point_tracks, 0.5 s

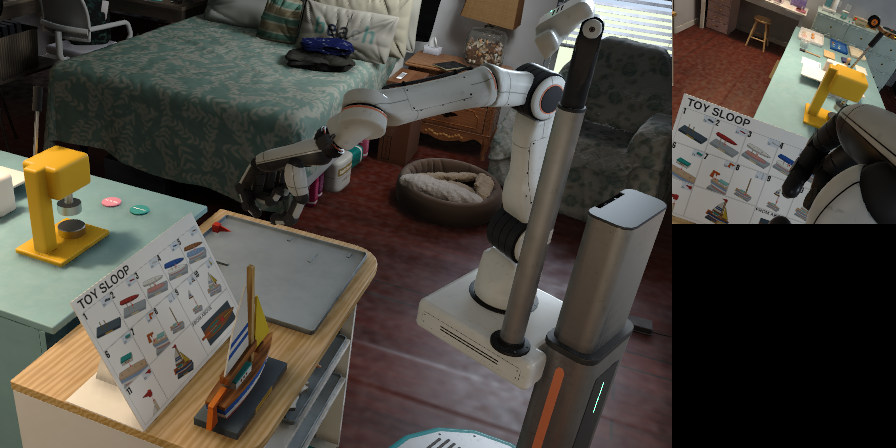R -139 -5 1387, -26 93 25, -88 -33 35, 9, tips 24 45 154, 25 89 157, 9 62 105, -14 57 94, -30 55 85. Base. Camera 1070, 9 -87 -48
0: (278.8, 162.7, 1.357)
1: (270.7, 223.2, 1.382)
2: (258.3, 218.2, 1.392)
3: (0.024, 0.045, 0.154)
4: (0.025, 0.089, 0.157)
5: (0.009, 0.062, 0.105)
6: (-0.014, 0.057, 0.094)
7: (-0.030, 0.055, 0.085)
base: (0.000, 0.000, 0.000)

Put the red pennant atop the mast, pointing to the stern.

0: (278.1, 162.6, 1.358)
1: (269.9, 223.0, 1.383)
2: (257.7, 218.2, 1.393)
3: (0.024, 0.044, 0.154)
4: (0.024, 0.089, 0.157)
7: (-0.030, 0.055, 0.084)
base: (0.047, 0.007, 0.000)
